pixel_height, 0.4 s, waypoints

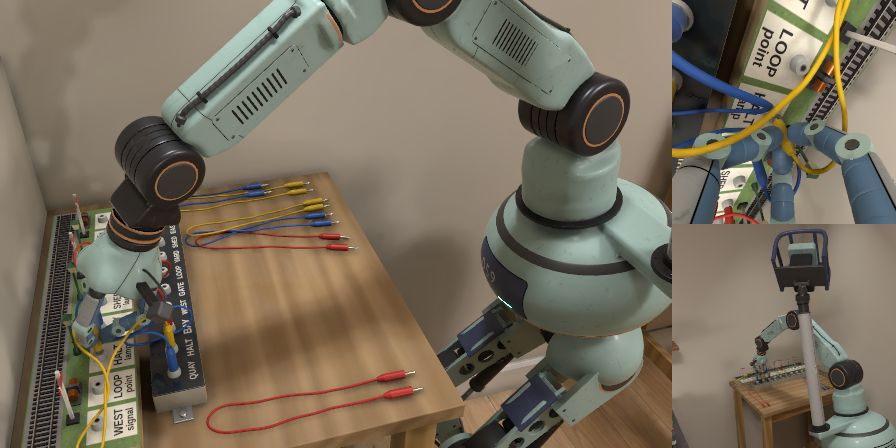R -292 539 573, -43 90 -8, -88 -43 -19, 6, tips 0 -9 145, 11 5 146, -10 4 146. Base. Camera 612, 0 55 83, 100 0 0

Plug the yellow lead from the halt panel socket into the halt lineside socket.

R094329075501503493494t500498500i497499498m503501498 B500500500
